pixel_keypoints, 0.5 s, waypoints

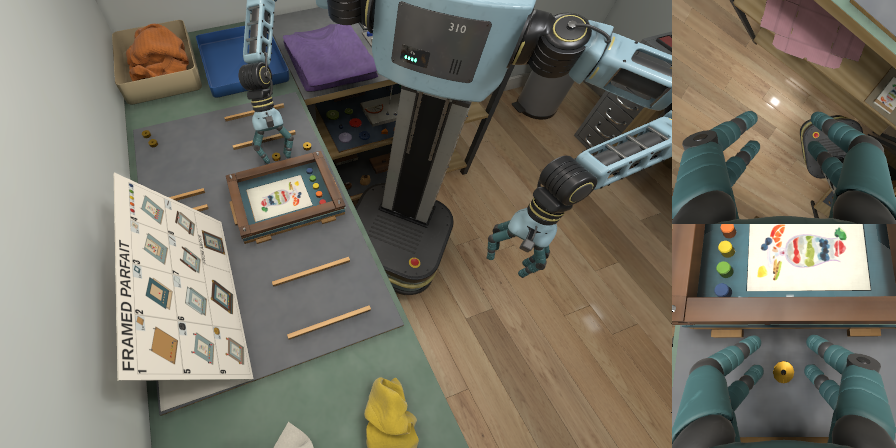R -177 -205 1104, 18 86 47, -94 29 -18, 47, tips 18 -31 131, 19 31 131, -19 31 131, -19 -32 131. L 382 75 819, -13 69 71, -82 -48 31, 55, tips 19 35 131, 19 -35 131, -19 -35 131, -19 35 131. Base. Camera 1636, -1 -54 -84

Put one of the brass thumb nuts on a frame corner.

R430338506448394504433401508t500510500i500490500m500492500r500509500 L699493500654536501690564499t500500500i500500500m500500500r500500500 B500500500
